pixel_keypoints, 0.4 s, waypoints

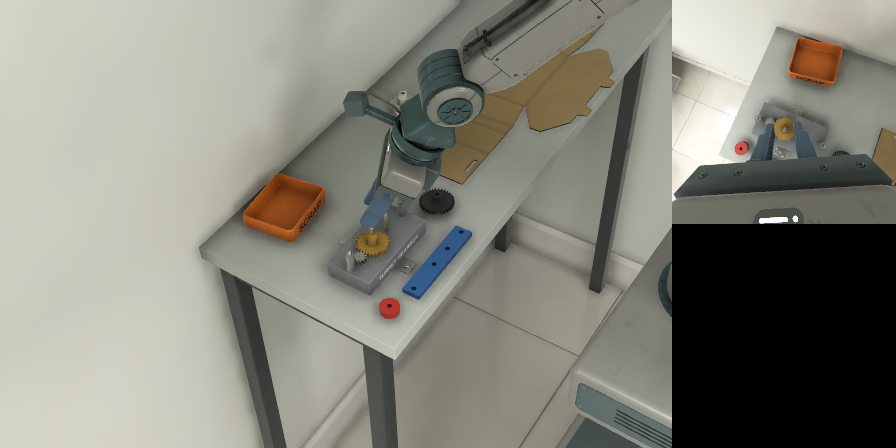R 48 -21 1235, -37 60 71, 16 -71 69, 27. Camera 961, -8 -70 -71

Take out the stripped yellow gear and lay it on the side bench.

R573419522
